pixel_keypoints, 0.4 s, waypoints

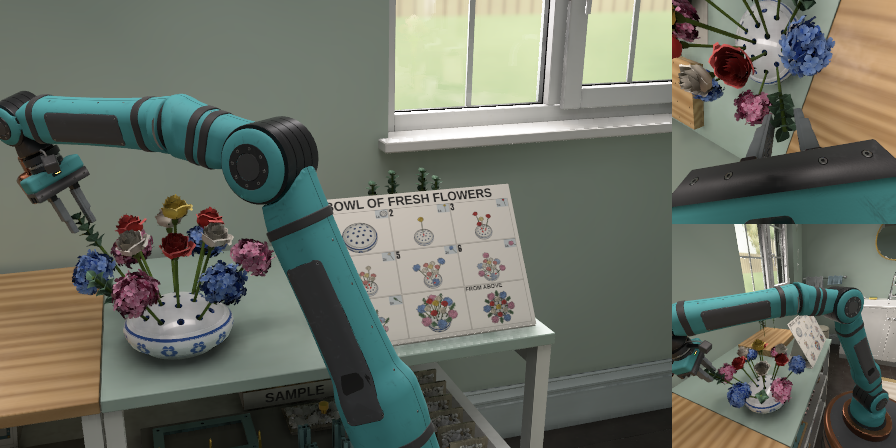R -496 -4 1435, 40 85 33, -66 52 -55, 28. Base. Camera 1423, -1 -95 -30

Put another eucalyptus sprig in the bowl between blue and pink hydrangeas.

R223428502264500501245517503 B500500500
